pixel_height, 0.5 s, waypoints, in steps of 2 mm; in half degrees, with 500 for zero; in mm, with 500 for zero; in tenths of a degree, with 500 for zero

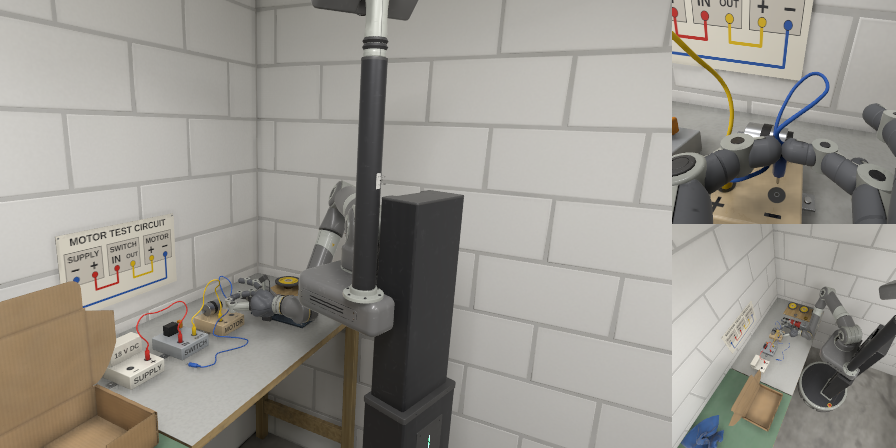R -345 597 1436, -93 4 36, 36 -6 93, 0, tips 0 -15 159, 30 82 178, 0 8 161, -30 80 179. Base. Camera 1561, 1 22 98, 100 -3 0

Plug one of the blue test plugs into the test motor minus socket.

R231301474497500499500t500511494i500500500m500485490r500500500 B500500500
